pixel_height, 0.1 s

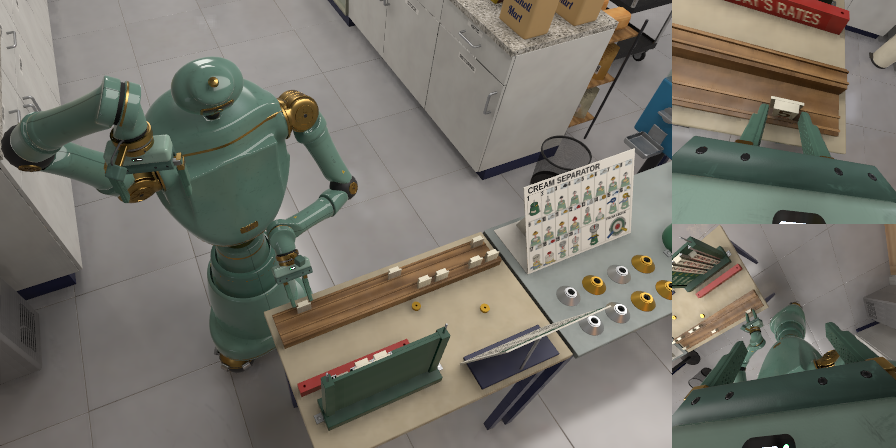R -353 731 640, 2 100 -5, -99 2 -13, 110. L -108 1326 728, 28 70 -66, -92 0 -39, 43. Base. Camera 1364, 0 79 61, 100 0 0

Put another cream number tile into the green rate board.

R156191633 L300300031500500500500 B500500500
